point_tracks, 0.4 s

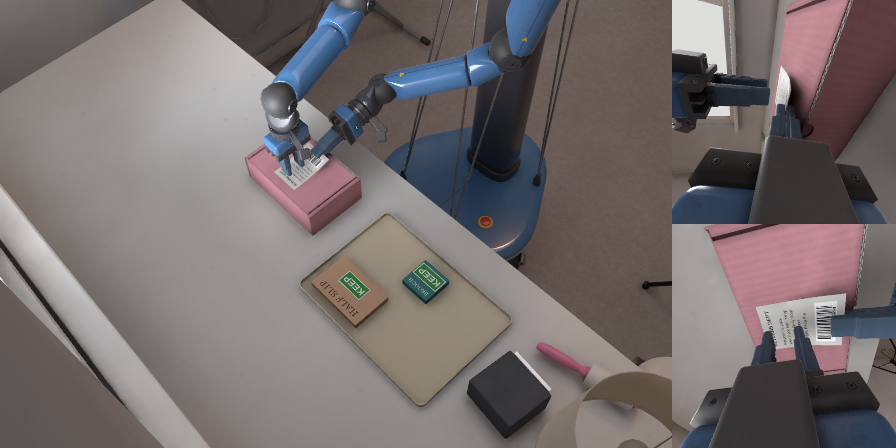R -102 -140 1701, 8 54 84, 75 -59 31, 28. L -43 -174 1743, -70 71 -9, 27 37 89, 0. Base. Camera 1455, -8 -54 -84
0: (284.8, 131.0, 1.600)
1: (284.0, 169.5, 1.694)
2: (299.5, 158.1, 1.708)
10: (352.0, 117.1, 1.753)
11: (318.6, 153.3, 1.752)
12: (316.2, 149.5, 1.734)
base: (0.000, 0.000, 0.000)

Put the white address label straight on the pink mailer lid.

0: (285.8, 133.4, 1.609)
1: (284.8, 171.7, 1.702)
2: (300.3, 160.4, 1.717)
10: (352.1, 116.7, 1.753)
11: (319.1, 153.6, 1.755)
12: (315.8, 148.4, 1.731)
